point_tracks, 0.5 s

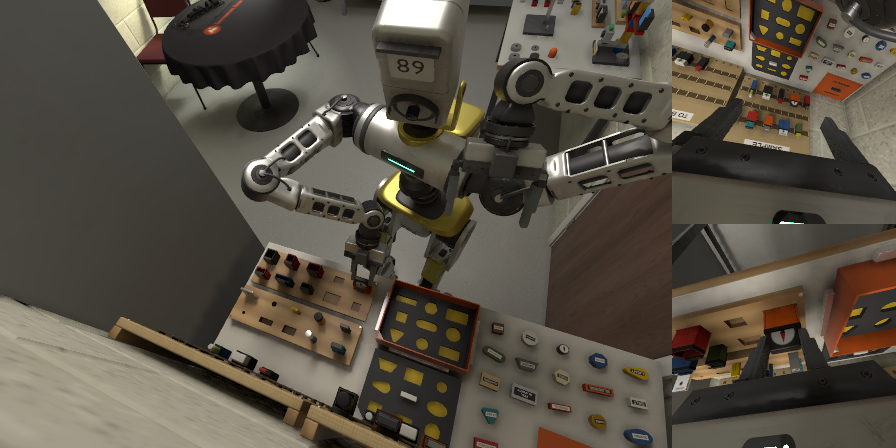R 76 156 957, -7 86 50, 92 25 -30, 41. L 258 -18 569, -4 89 45, 95 17 -26, 110. Base. Camera 969, -13 -53 -84
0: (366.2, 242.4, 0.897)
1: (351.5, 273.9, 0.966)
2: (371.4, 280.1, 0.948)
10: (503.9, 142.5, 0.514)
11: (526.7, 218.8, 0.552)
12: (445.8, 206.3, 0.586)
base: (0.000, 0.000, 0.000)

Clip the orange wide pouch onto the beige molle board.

0: (366.6, 244.7, 0.908)
1: (348.3, 274.5, 0.980)
2: (375.4, 283.2, 0.955)
10: (503.9, 142.6, 0.514)
11: (526.6, 218.9, 0.552)
12: (445.8, 206.4, 0.586)
